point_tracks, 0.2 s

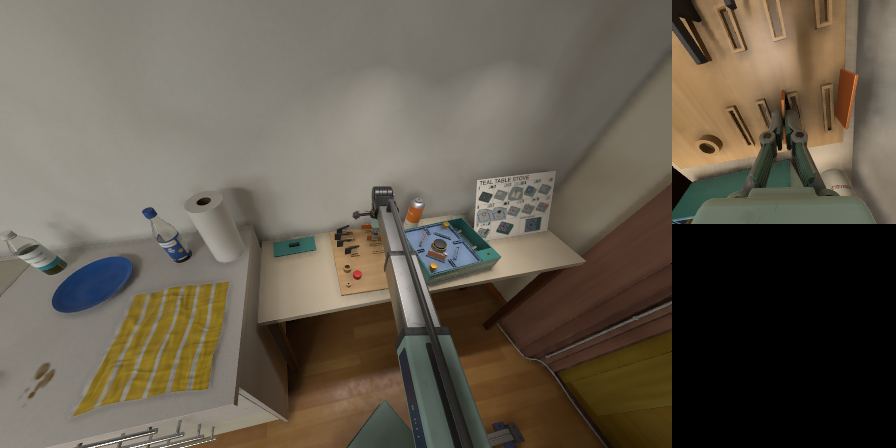R 175 54 1013, 0 72 70, 4 -70 72, 3. Base. Camera 789, 0 -72 -70
0: (377.2, 215.4, 0.930)
1: (373.9, 236.9, 1.005)
2: (373.5, 233.2, 1.021)
base: (0.000, 0.000, 0.000)

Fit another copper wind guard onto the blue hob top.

0: (378.5, 210.8, 0.912)
1: (375.1, 232.9, 0.989)
2: (374.6, 229.6, 1.003)
